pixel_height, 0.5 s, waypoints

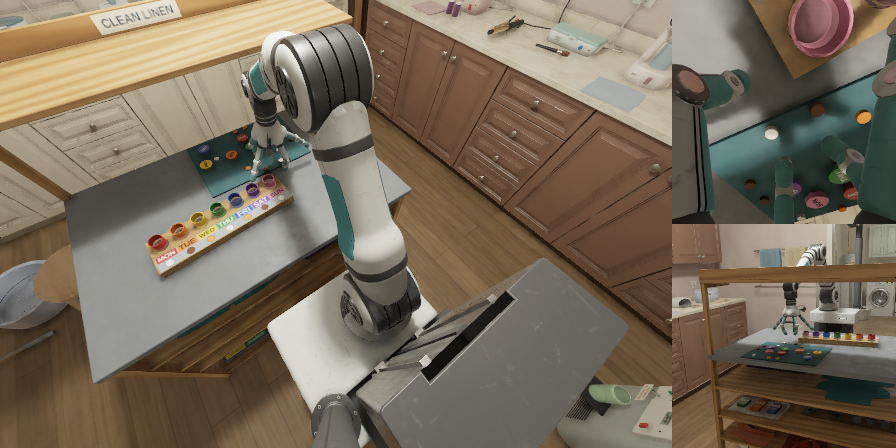R -207 605 633, -6 100 3, -70 -7 71, 79, tips 0 -55 147, 110 -36 131, 26 36 145, -26 36 145, -112 -37 129. Base. Camera 676, 0 85 52, 100 0 0

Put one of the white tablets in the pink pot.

R277156046497507496465t500521489i503499498m491486488r508488488l500500500
